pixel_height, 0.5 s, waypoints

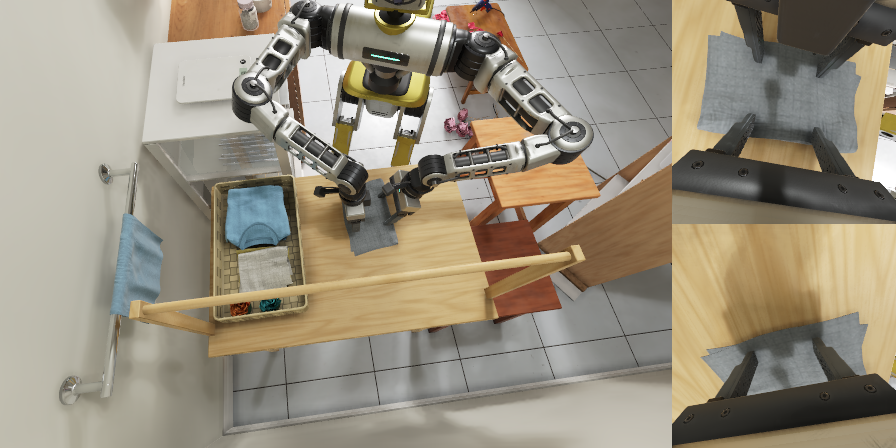R 54 867 394, 7 100 1, -13 0 99, 77. L 146 866 415, -42 91 -5, -12 0 99, 78. Base. Camera 885, 0 92 39, 100 0 0

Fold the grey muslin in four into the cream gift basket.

R353215011500500500497 L384208012499500501496
